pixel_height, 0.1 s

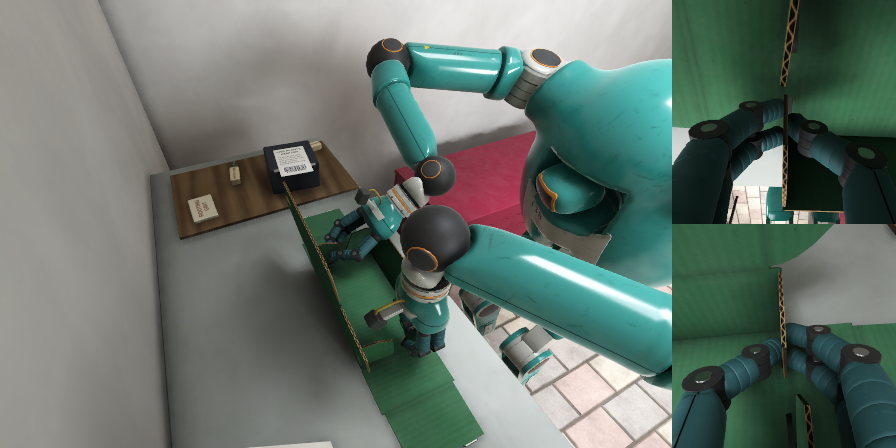R -4 489 425, -77 59 -25, -32 -3 95, 0, tips 0 -7 145, 12 6 146, -12 7 147. L 121 491 250, 7 100 3, -38 0 92, 0, tips 0 8 145, 12 -6 147, -12 -5 145. Base. Camera 530, 0 70 72, 100 0 0

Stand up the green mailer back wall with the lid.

R335254031501499497500t500527483i500473485m500477487 L410339030497500505500t500472482i500524486m500524488 B500500500
